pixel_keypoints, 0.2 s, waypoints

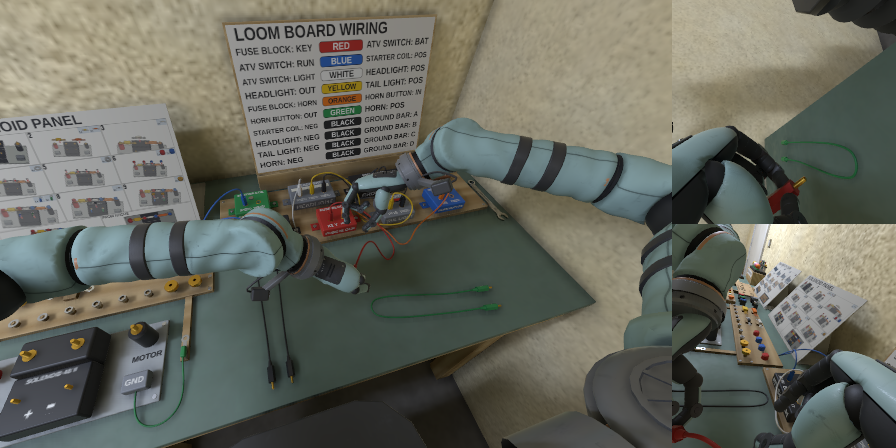R 39 -3 496, -31 86 40, -92 -39 12, 13, tips 13 22 104, 13 57 105, 5 36 62. L 29 99 490, 28 19 94, -89 -32 32, 0, tips 15 -29 90, 16 -47 91, 6 -38 53. Base. Head -16 43. Camera 545, 2 -67 -74

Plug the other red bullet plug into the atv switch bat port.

R553429486531528456517518456t500500500i500500500m500500500 L489584514508568511520578506t502482489i504517488m500500500 B500500500 E499500
